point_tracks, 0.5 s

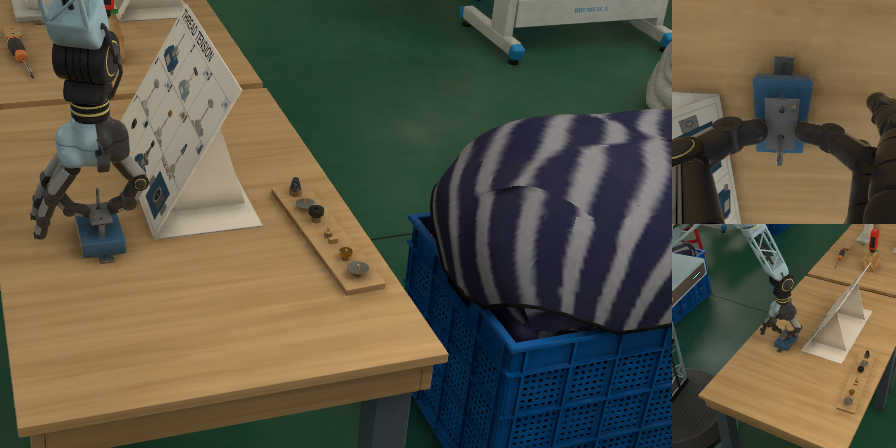R -394 -20 1725, -6 85 52, -94 12 -31, 26, tips 0 -28 158, 30 95 176, 0 21 161, -30 95 176. Camera 952, 6 -86 -51
0: (92.0, 146.5, 1.663)
1: (110.4, 209.6, 1.732)
2: (82.4, 212.8, 1.718)
3: (0.000, -0.028, 0.158)
4: (0.030, 0.095, 0.176)
5: (0.000, 0.021, 0.161)
6: (-0.030, 0.095, 0.176)

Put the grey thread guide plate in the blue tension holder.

0: (92.2, 149.1, 1.666)
1: (106.3, 212.5, 1.733)
2: (87.2, 214.7, 1.723)
3: (0.000, -0.022, 0.155)
5: (0.000, 0.012, 0.157)
6: (-0.030, 0.094, 0.176)
